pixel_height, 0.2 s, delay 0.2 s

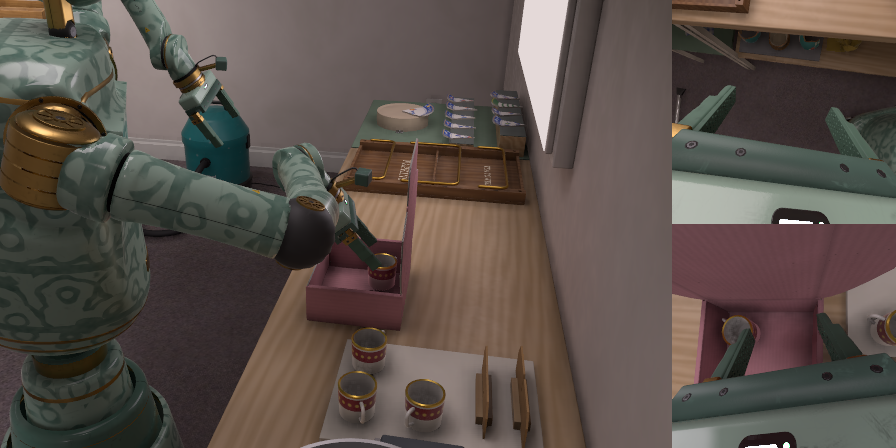R 67 591 1048, 62 78 2, 4 0 -100, 76. L -255 499 1467, 50 85 15, -20 28 -94, 110. Base. Camera 726, 0 46 89, 100 0 0

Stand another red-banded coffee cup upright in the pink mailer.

R363276135500490504499 L224126227500500500500 B500500500
